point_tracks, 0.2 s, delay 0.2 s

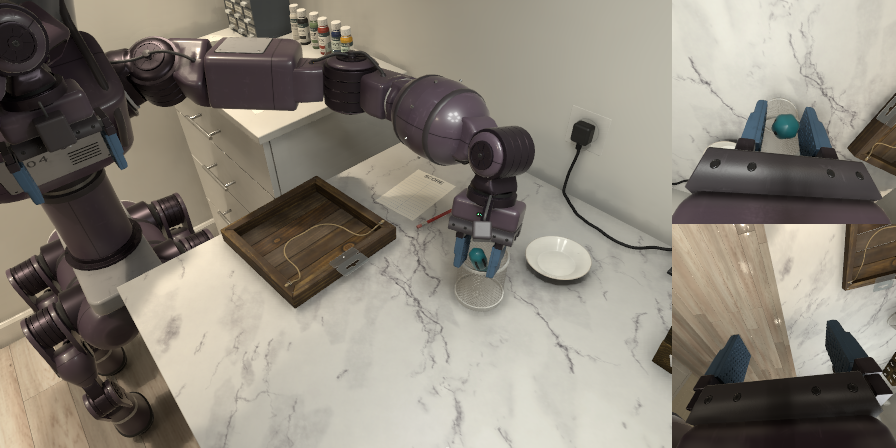R -327 -65 634, 10 75 66, 81 -45 39, 94. L 217 57 774, -7 90 43, -85 -28 45, 40. Camera 694, -10 -75 -66
0: (27.3, 82.4, 0.555)
1: (28.2, 190.2, 0.612)
2: (119.3, 153.1, 0.656)
10: (492.0, 187.3, 0.723)
11: (457.6, 254.1, 0.787)
12: (495.7, 266.2, 0.760)

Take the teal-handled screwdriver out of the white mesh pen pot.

0: (27.3, 82.3, 0.555)
1: (28.3, 190.2, 0.612)
2: (119.3, 153.0, 0.656)
10: (483.8, 198.2, 0.700)
11: (458.0, 253.3, 0.791)
12: (495.9, 265.3, 0.764)
